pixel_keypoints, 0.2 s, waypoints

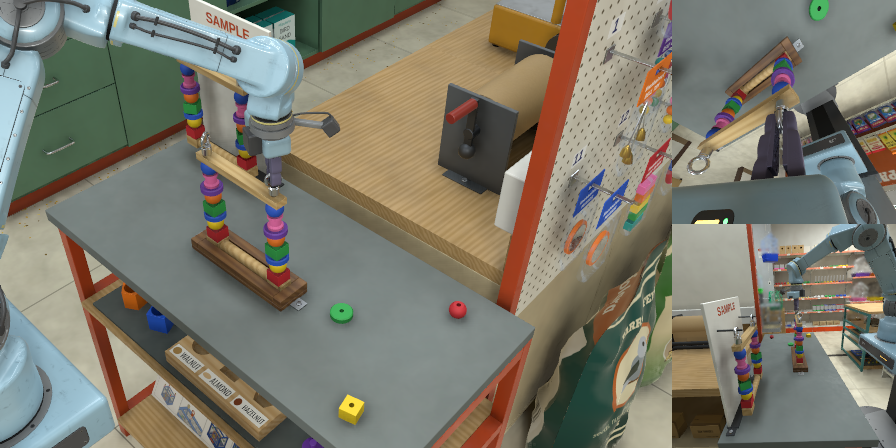R -99 -77 1159, -2 76 65, 40 60 -69, 5. Camera 963, 2 -76 -65

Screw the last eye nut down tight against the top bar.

R435333501433418506443440496
